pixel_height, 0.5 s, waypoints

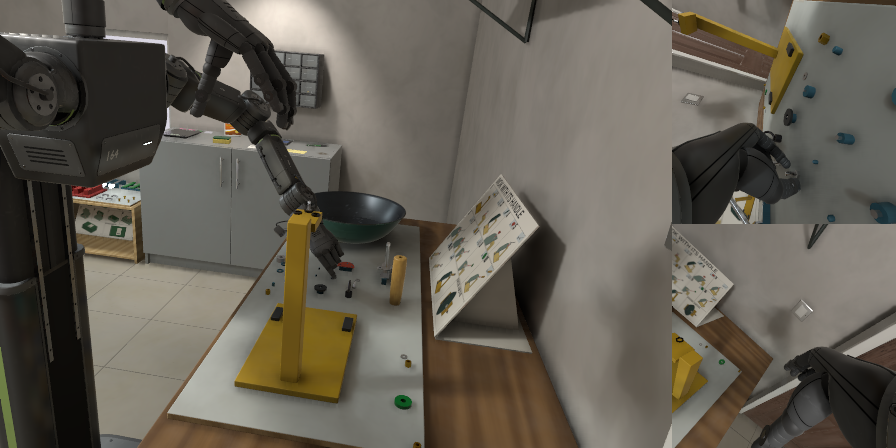R -96 73 547, 0 100 0, 99 0 -15, 81, tips 13 -10 103, 18 89 104, 3 90 105, -11 90 102, -24 88 86. L 31 509 1097, 51 86 0, -20 12 97, 7, tips 13 -25 105, 13 -53 105, 5 -36 63, -9 -34 56, -18 -33 50. Base. Camera 538, 3 33 94, 100 -8 0

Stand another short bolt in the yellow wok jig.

R241112465 L331272029500500500493t500488499i501511500m499500500r500500500l500500500 B500500500
